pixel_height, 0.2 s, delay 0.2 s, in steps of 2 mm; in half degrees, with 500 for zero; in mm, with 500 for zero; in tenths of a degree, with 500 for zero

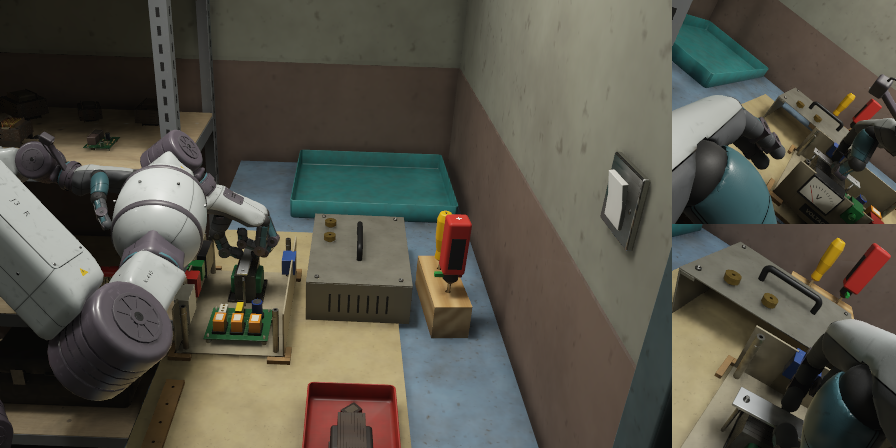R -154 659 1137, 4 100 4, 100 -4 -3, 5, tips 24 40 134, 27 74 136, 9 56 79. L -394 613 1231, 56 39 -73, -80 0 -60, 105, tips 21 5 153, 30 -121 155, 6 -121 154. Base. Camera 1549, 1 45 89, 100 -3 0

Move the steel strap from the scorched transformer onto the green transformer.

R247259444501500501495t501508497i501493497m500499501 L135213468t500500500m500500500 B500500500
